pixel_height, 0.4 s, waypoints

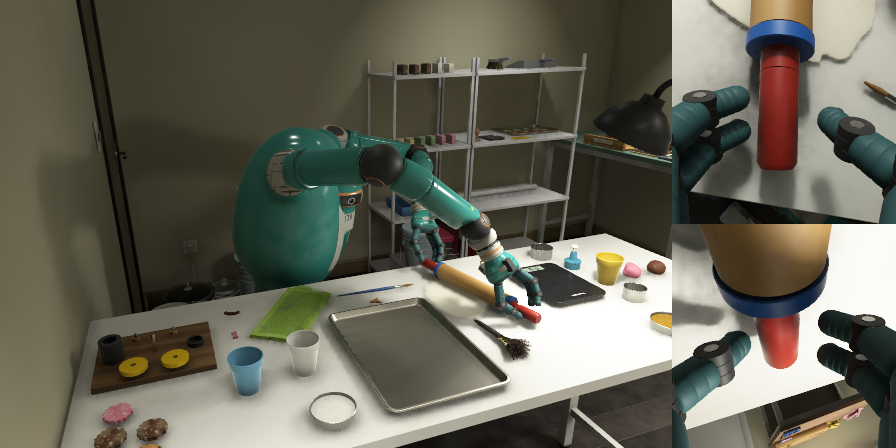R 445 612 1106, 51 82 -27, 80 -33 51, 41, tips 0 -29 146, 12 29 147, -12 29 147. L 262 607 1409, 6 76 -64, -80 -35 -49, 41, tips 0 30 146, 12 -29 147, -12 -29 147. Base. Camera 652, -1 33 94, 100 3 0

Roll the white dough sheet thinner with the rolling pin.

R524309031500500500501t500500500i500500500m500501500 L427260036500500500501t500500500i500500500m500500500 B500500500
